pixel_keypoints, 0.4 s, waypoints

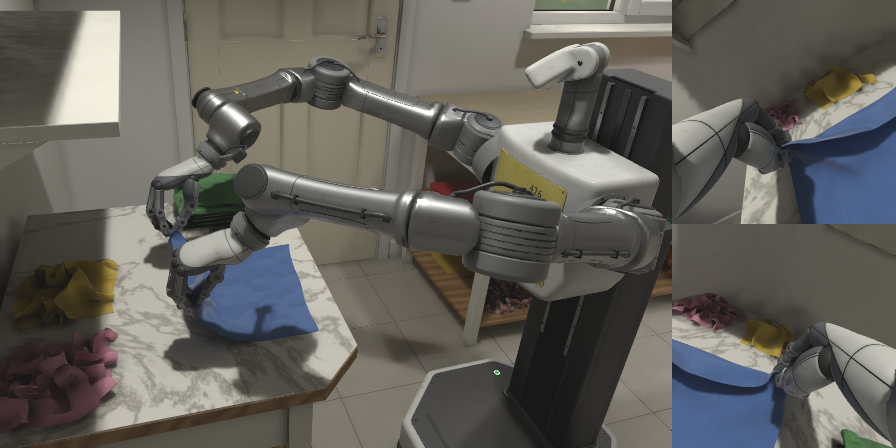R -317 9 1131, -13 97 20, -94 -6 -34, 0, tips 18 45 133, 25 59 136, 6 62 136, -11 54 132. L -228 122 938, -24 83 50, 92 3 39, 0, tips 18 -47 133, 26 -57 136, 6 -56 135, -11 -51 132. Base. Camera 1457, 5 -87 -49

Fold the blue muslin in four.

R333416497334508497323507497t501516494i498489496m500493497r500500500 L357523495354615494342615494t501485494i497512495m500505497r500500500
